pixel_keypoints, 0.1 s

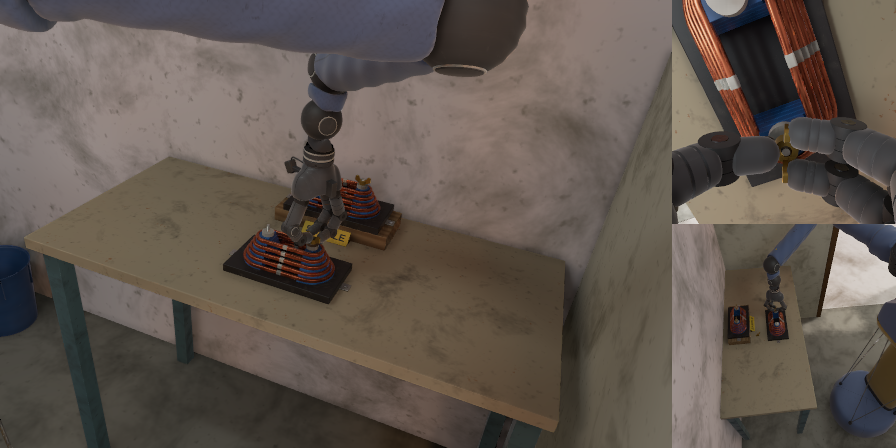R -50 32 1124, -9 85 51, 71 -30 63, 3, tips 0 -15 158, 15 11 160, -15 11 161. Base. Camera 702, 9 -86 -51

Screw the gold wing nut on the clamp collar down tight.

R479446499472523501479519498t500505497i500496498m500495498
